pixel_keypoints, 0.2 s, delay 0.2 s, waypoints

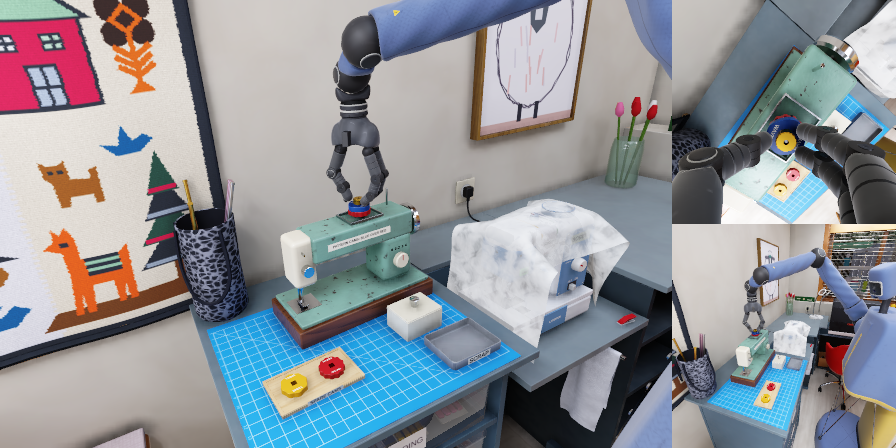R 50 -70 960, 6 92 39, 88 13 -45, 27, tips 0 -26 177, 15 24 178, -15 24 178. Camera 1447, -7 -91 -40

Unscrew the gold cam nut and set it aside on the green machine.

R518378501518450509524458494t500499500i500501500m500500500
